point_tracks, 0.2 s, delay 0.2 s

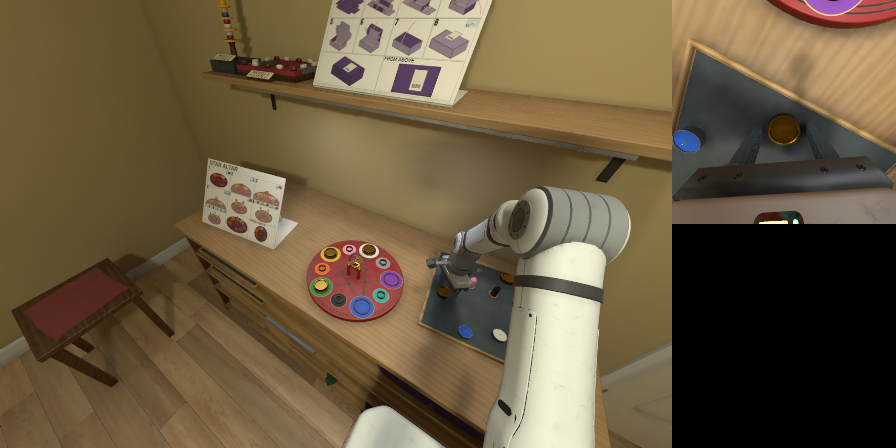R 378 228 824, 0 75 66, -8 -66 75, 62. Base. Camera 743, 0 -76 -65
0: (455.9, 267.2, 0.745)
1: (449.6, 299.7, 0.794)
2: (439.5, 279.0, 0.855)
base: (0.000, 0.000, 0.000)

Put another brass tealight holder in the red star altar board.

0: (455.2, 268.0, 0.748)
1: (449.0, 300.3, 0.796)
2: (439.0, 279.6, 0.858)
